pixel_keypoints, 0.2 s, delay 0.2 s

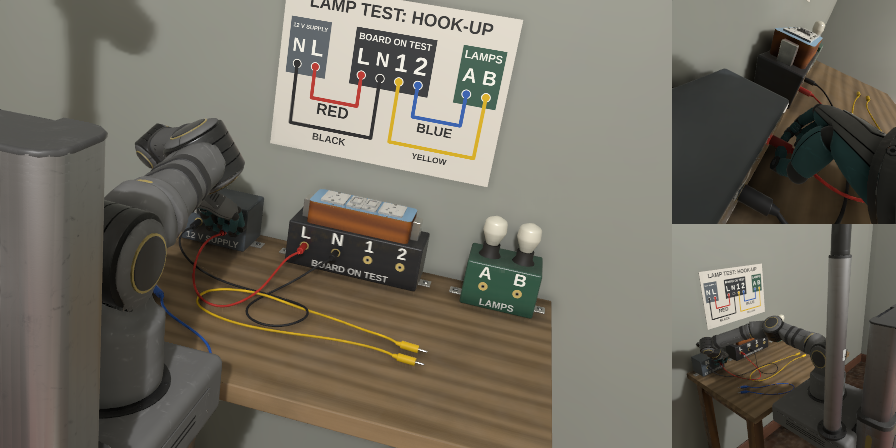R -206 20 1464, -4 71 71, 95 25 -20, 1, tips 13 29 90, 15 48 92, 6 38 53. Base. Camera 596, 13 -93 -35

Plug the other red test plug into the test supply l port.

R385445497386514497393518498t503515492i504483489m500500500 B500500500
